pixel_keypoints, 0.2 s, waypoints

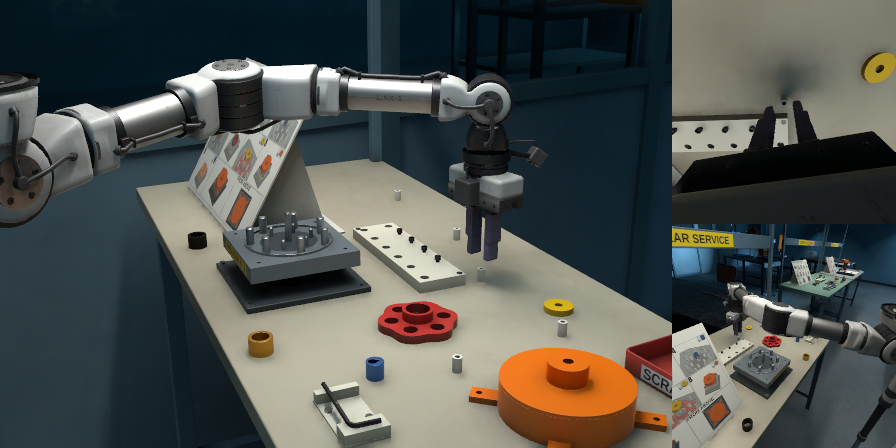R 219 36 1206, 2 94 33, 53 27 -80, 26. Base. Camera 490, -3 -94 -33

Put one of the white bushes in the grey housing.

R646443507633550507654564507 B500500500
